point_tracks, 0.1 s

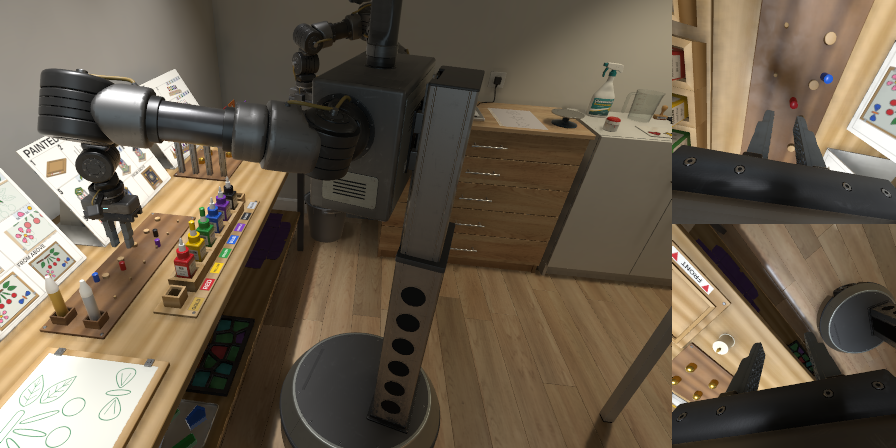R -113 -367 1479, -5 84 54, 86 31 -40, 50. L -512 42 972, -4 84 54, -100 -8 5, 25. Base. Camera 668, 5 -84 -54
0: (304.4, 88.8, 1.414)
1: (296.1, 120.3, 1.493)
2: (312.2, 124.4, 1.465)
10: (108.4, 196.7, 0.908)
11: (112.1, 239.9, 0.973)
12: (130.5, 241.5, 0.971)
base: (0.000, 0.000, 0.000)

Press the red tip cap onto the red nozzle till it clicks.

0: (304.4, 88.8, 1.414)
1: (296.2, 120.3, 1.494)
2: (312.2, 124.4, 1.465)
10: (103.0, 200.3, 0.911)
11: (106.4, 243.0, 0.976)
12: (124.8, 244.7, 0.974)
